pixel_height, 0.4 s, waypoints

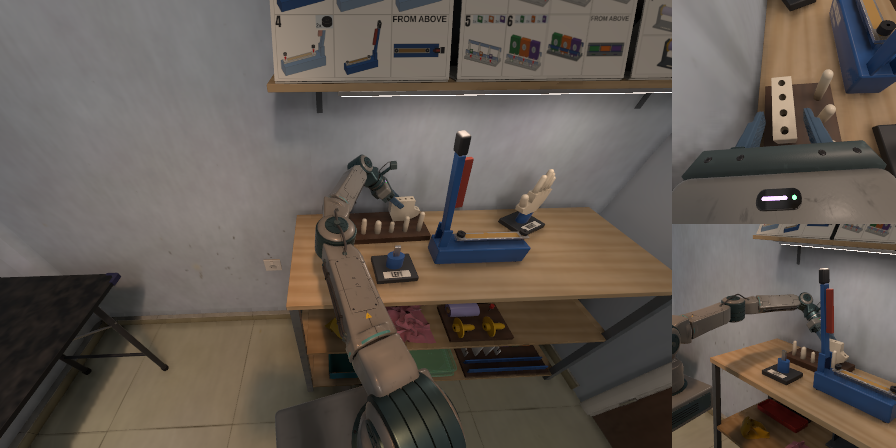R 243 584 807, 72 69 8, 11 1 -99, 55. Base. Camera 704, 0 66 75, 100 0 0

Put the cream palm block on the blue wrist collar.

R400203104500500500500 B500500500
